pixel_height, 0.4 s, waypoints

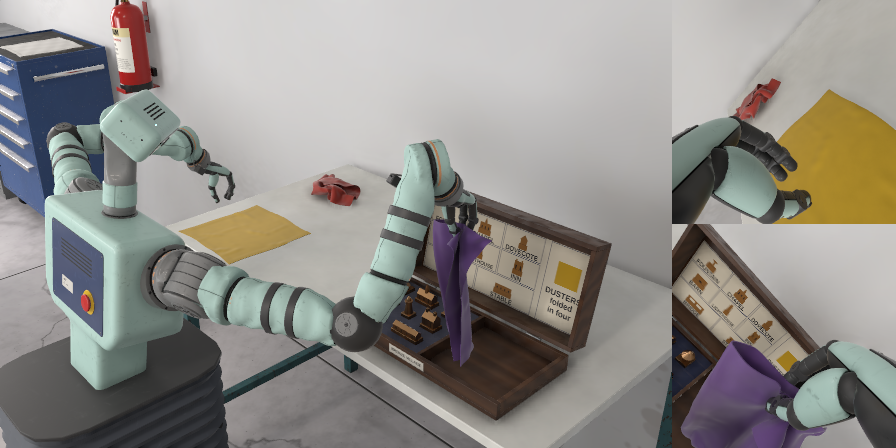R 209 621 1231, 4 100 4, 75 -5 66, 0, tips 14 39 103, 18 48 106, 3 43 104. L -329 813 1875, 0 100 0, -76 0 -65, 20, tips 13 -23 104, 18 -55 105, 3 -56 105. Base. Camera 953, -1 43 90, 100 3 0

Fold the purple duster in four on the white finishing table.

R458234333t500507497i499490496m501498500 L222196140500500500499t500500500i500500499m500500500
